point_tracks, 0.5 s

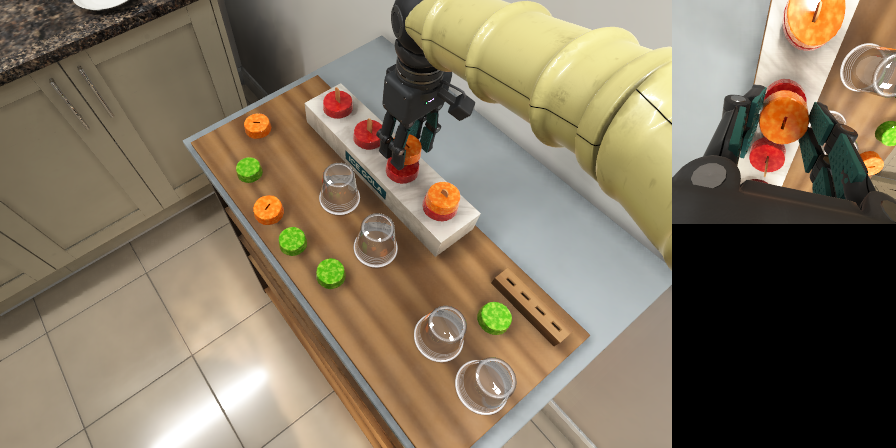R 116 -130 704, 3 50 87, -81 52 -27, 49. Camera 1566, -3 -49 -87
0: (415.5, 86.9, 0.600)
1: (421.3, 133.6, 0.714)
2: (389.4, 153.4, 0.695)

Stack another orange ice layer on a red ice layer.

0: (414.7, 90.5, 0.605)
1: (419.3, 137.0, 0.718)
2: (390.3, 155.0, 0.701)
